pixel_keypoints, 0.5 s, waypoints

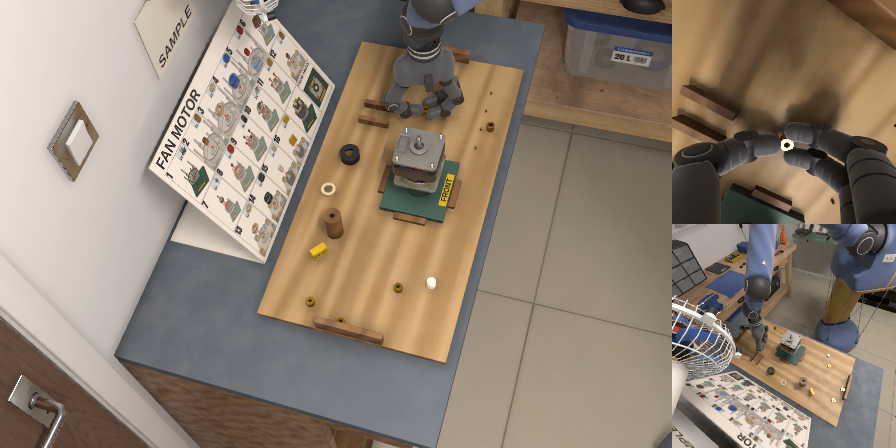R 173 -219 1610, 10 49 87, 98 -18 -1, 2, tips 0 -15 158, 15 10 160, -15 11 161. Base. Camera 1330, -10 -49 -87

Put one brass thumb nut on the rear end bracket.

R576264426573329431582327431t500502499i500499499m500497498 B500500500
